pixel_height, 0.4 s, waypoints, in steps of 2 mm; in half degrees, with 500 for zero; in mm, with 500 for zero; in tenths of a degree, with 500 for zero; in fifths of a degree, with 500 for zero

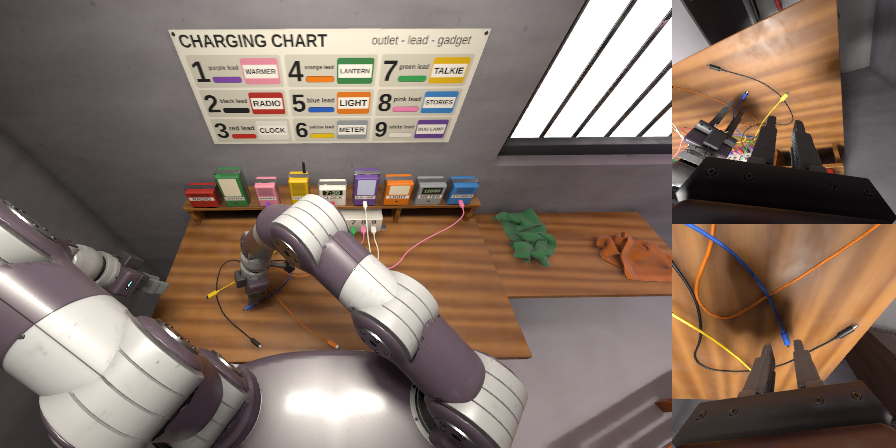R -235 738 321, -26 96 -13, 41 -1 -91, 28. L -416 594 283, 19 95 25, -87 5 49, 24. Base. Head 0 52. Camera 1621, 0 79 61, 100 0 0

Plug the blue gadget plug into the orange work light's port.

R248299435500492500500 L155284513500500500500
